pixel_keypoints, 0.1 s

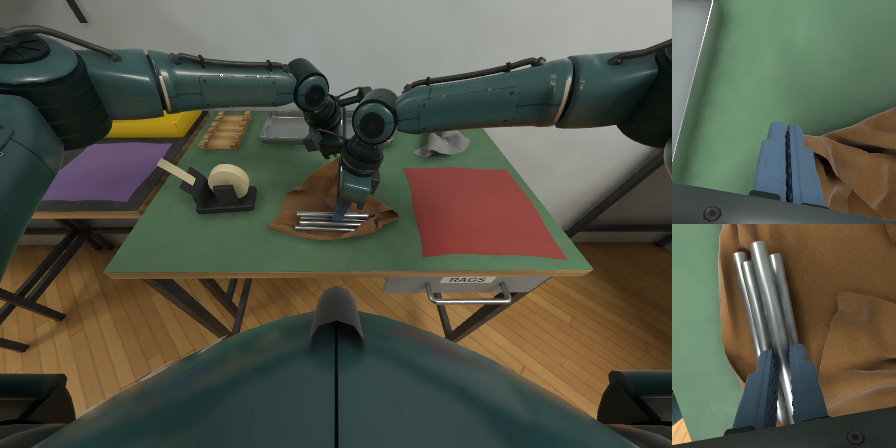R 6 -25 499, -26 62 74, 4 -76 65, 11. L 28 -171 577, 37 26 89, -1 96 -27, 1. Base. Head 0 50. Camera 1226, 0 -64 -77

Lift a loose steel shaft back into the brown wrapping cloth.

R520412500501493490502468509 L490345500511396502510388498 E501500
